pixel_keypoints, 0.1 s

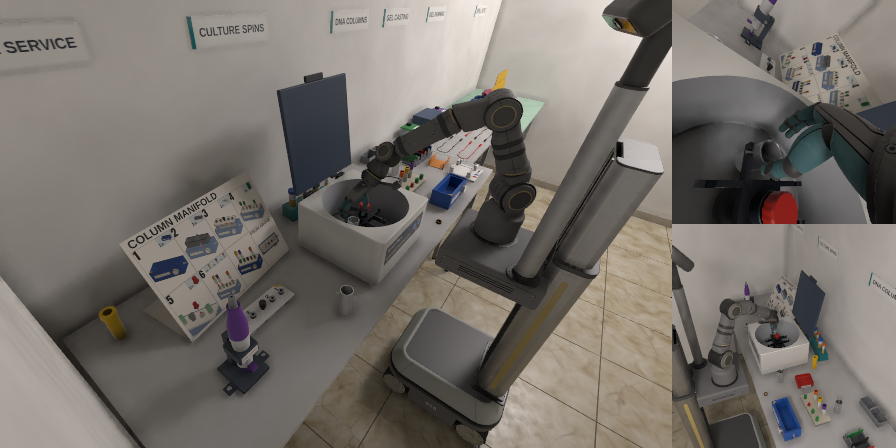R 59 -29 1039, -4 80 60, -91 22 -36, 50, tips 12 8 105, 18 70 106, 3 70 106. Base. Camera 1517, 5 -80 -60

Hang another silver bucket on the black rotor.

R521425455530473459507480458t500500500i500500500m500500500 B500500500
